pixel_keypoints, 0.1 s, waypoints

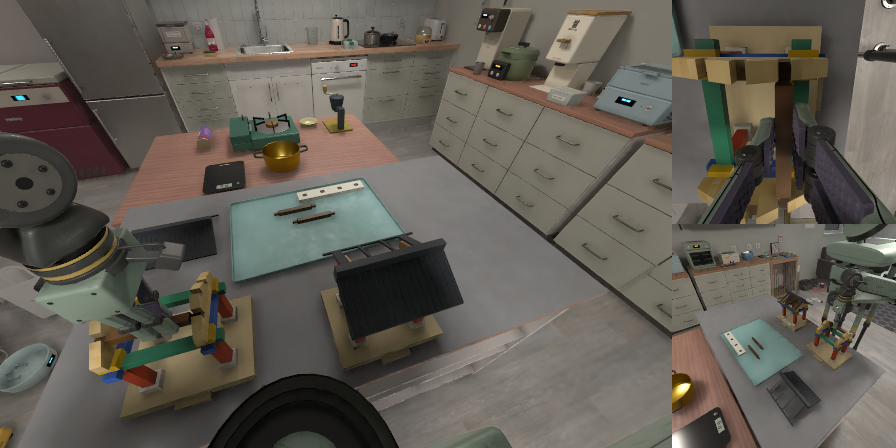R -259 141 349, -1 72 70, 29 67 -69, 13. Base. Camera 1337, 0 -72 -70

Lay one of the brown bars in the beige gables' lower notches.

R268572499324629494320656505 B500500500
